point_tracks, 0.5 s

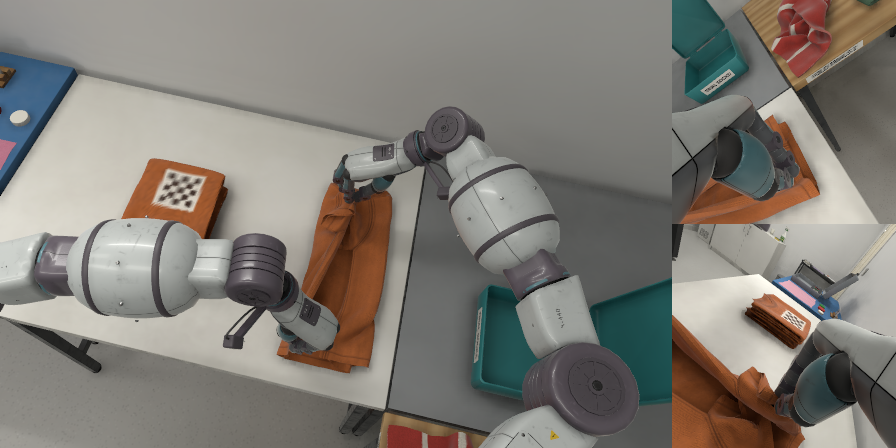R 36 -58 1029, -26 45 85, -96 -19 -19, 0, tips 18 49 153, 26 64 155, 6 63 154. L -71 212 917, -28 41 87, -94 -32 -15, 0, tips 20 -51 153, 33 -58 154, 6 -62 155. Base. Camera 986, 7 -47 -88
0: (371.2, 162.2, 0.926)
1: (357.2, 195.8, 1.031)
2: (347.9, 193.8, 1.027)
3: (0.018, 0.049, 0.153)
4: (0.026, 0.064, 0.155)
5: (0.006, 0.063, 0.154)
10: (311.6, 323.9, 0.813)
11: (290.7, 337.8, 0.916)
12: (301.1, 340.9, 0.919)
13: (0.020, -0.051, 0.153)
14: (0.033, -0.058, 0.154)
15: (0.006, -0.062, 0.155)
base: (0.000, 0.000, 0.000)

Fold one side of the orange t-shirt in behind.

0: (381.0, 173.0, 0.938)
1: (360.1, 201.1, 1.044)
2: (351.2, 199.6, 1.037)
3: (0.024, 0.076, 0.143)
4: (0.029, 0.044, 0.147)
5: (0.007, 0.055, 0.150)
10: (316.6, 325.8, 0.821)
11: (293.4, 339.0, 0.923)
12: (303.6, 342.2, 0.926)
13: (0.024, -0.076, 0.143)
14: (0.029, -0.044, 0.147)
15: (0.007, -0.052, 0.150)
